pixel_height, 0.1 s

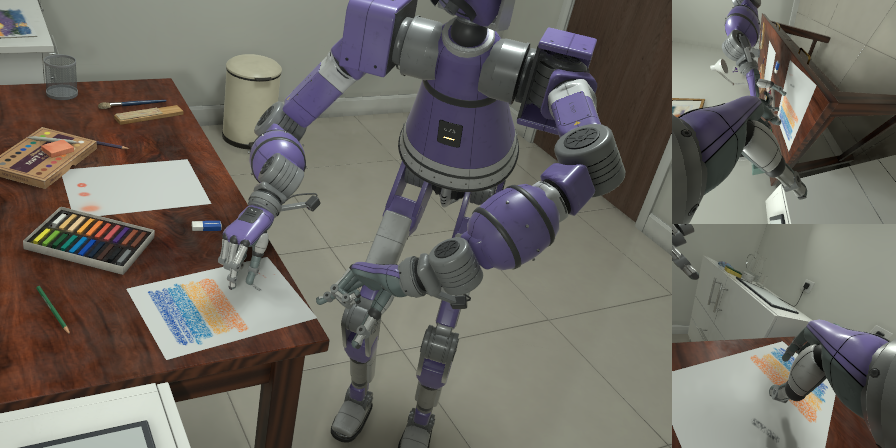R -61 889 1172, -7 92 -39, -48 -37 -79, 28, tips 15 17 124, 15 76 125, 6 43 74, -10 40 66. L 114 827 1011, -61 71 -36, 51 0 -86, 72, tips 15 12 123, 16 -106 124, 6 -44 74, -10 -40 66. Camera 941, 7 53 84, 99 -13 0

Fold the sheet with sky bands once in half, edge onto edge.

R240287032500500500490t500508500i500495500m500500500r500500500 L338318114500500500499t500500500i500500500m500501500r500500500
